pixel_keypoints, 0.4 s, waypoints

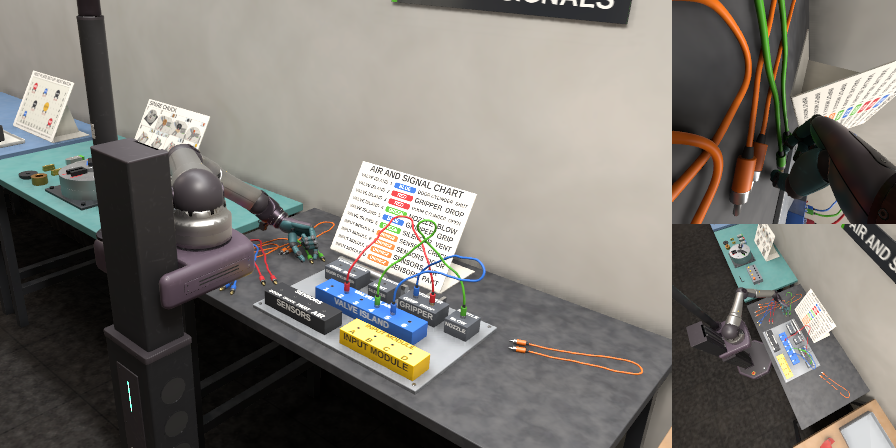R -86 103 2045, 30 88 -37, 91 -15 38, 13, tips 15 27 124, 15 67 125, 6 43 73, -10 40 66, -22 39 60. Base. Camera 1726, 2 -92 -40

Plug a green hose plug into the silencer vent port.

R467496504470548503478547500t500500500i500499500m500500500r500500500l501501499 B500500500
